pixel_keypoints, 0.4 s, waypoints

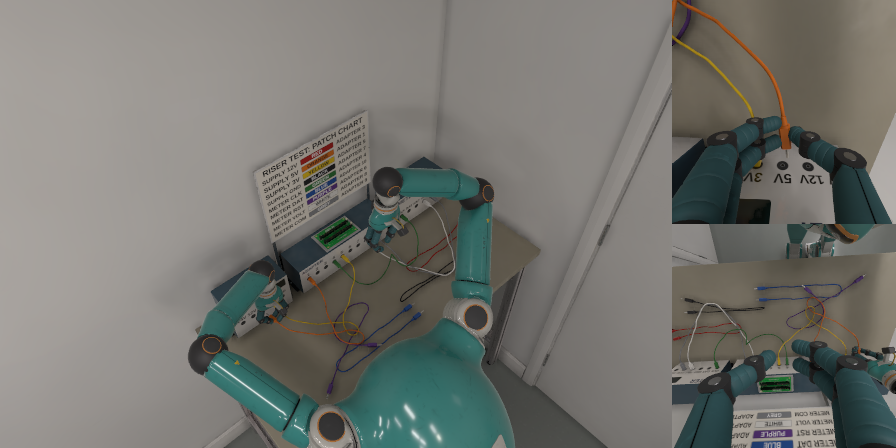R 128 48 1407, 2 63 78, -78 50 -38, 17, tips 0 -17 145, 12 16 146, -12 17 147. L -193 292 1611, 6 67 74, -77 50 -39, 6, tips 0 13 144, 12 -11 146, -12 -9 146. Base. Camera 2305, -8 -67 -74

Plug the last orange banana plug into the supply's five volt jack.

R548482500550521499542529502t500500500i500500500m500500500 L429605516433639516437635514t500483492i500514494m500515493
